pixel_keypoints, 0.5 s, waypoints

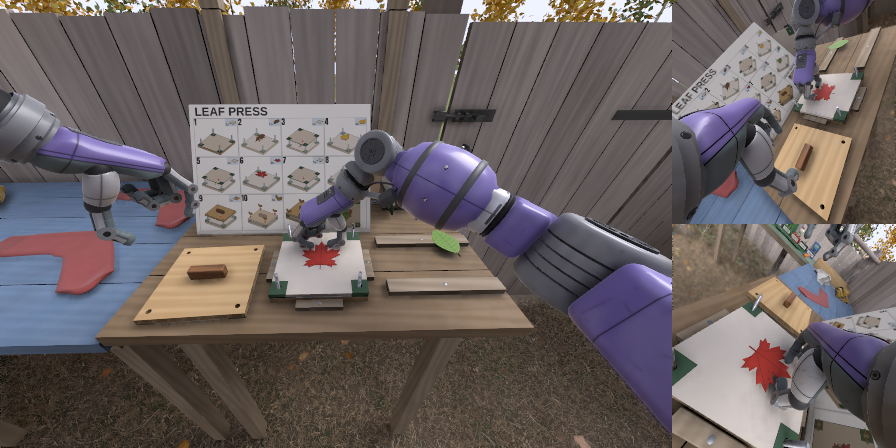R -34 50 478, -3 79 61, -99 4 -10, 15, tips 18 25 106, 18 66 108, 6 43 71, -10 40 62. L -248 2 318, 0 82 57, -56 48 -68, 42, tips 15 -8 117, 15 -86 119, 6 -44 74, -10 -40 66. Base. Head 0 35. Camera 336, 0 -82 -57

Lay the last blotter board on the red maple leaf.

R482461499492532499473534498t500498500i499503500m500500503r500500503 L278369500299518495349485504t500500500i500500500m500500500r500500500 B500500500 E500500
